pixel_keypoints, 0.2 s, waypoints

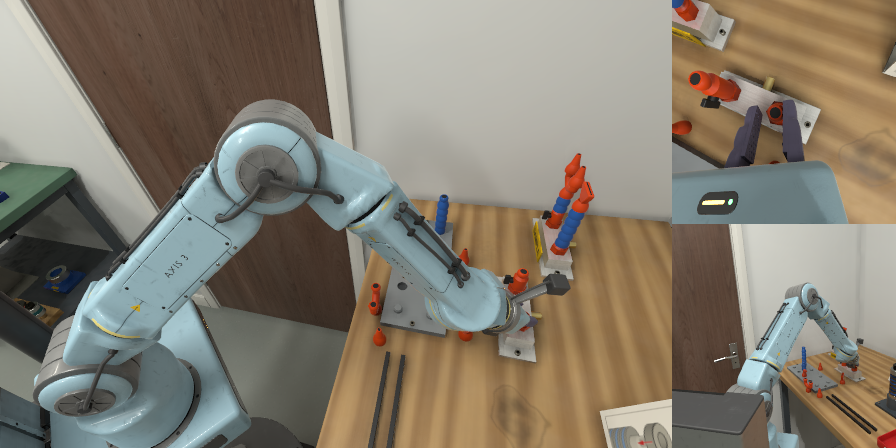R 328 162 585, 79 29 54, 27 63 -73, 26. Camera 633, -12 -72 -69

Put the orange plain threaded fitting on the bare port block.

R659636480680626498702657500
